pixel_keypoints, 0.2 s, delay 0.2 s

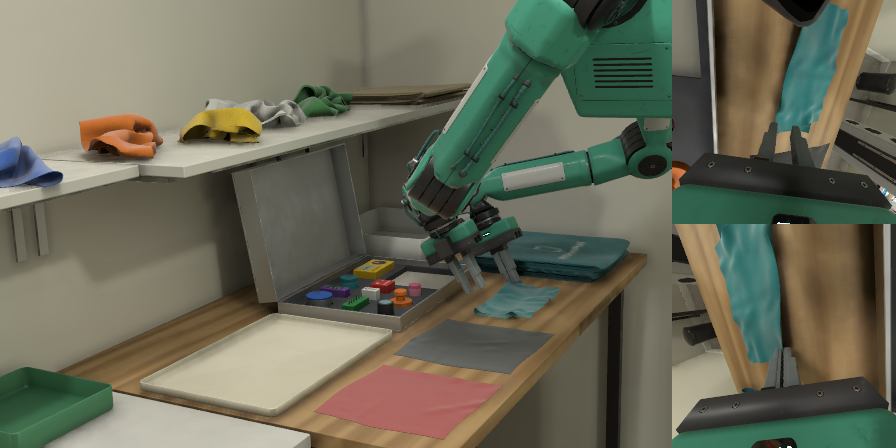R 376 116 2019, 40 91 -12, -73 40 56, 2. L 274 121 1879, 47 88 1, 74 -39 -54, 20. Base. Camera 585, -4 -98 -21

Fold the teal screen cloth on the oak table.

R650503500677577501671581499 L617502492652577499634589495 B500500500
